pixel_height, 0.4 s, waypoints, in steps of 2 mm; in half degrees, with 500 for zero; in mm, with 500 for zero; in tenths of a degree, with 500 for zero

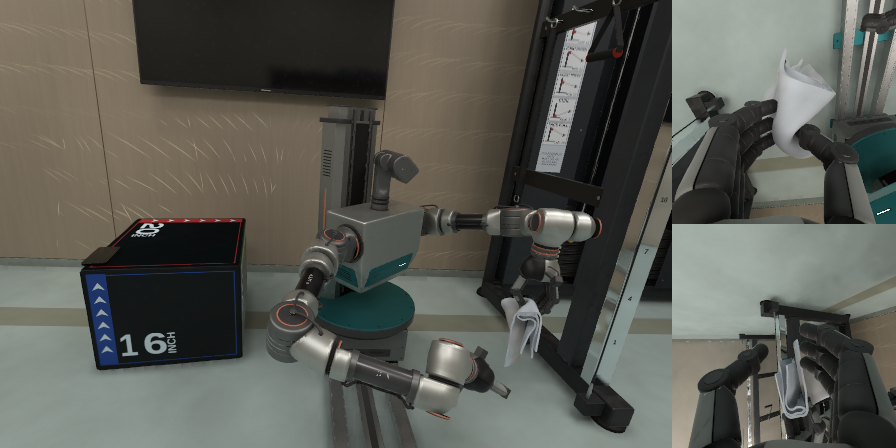R 411 591 699, 68 57 46, -56 0 83, 36, tips 0 -28 145, 23 26 146, 0 26 146, -23 26 146. L 553 458 836, 0 100 1, -99 0 16, 16, tips 0 16 145, 23 -15 147, 0 -17 147, -23 -15 147. Base. Camera 944, 2 29 96, 100 -6 0

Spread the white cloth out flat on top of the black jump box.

R489379176500500500501t500500500i500500500m500500500r500500500 L529305244499503500496t500498500i500501499m500502499r500500500 B500500500
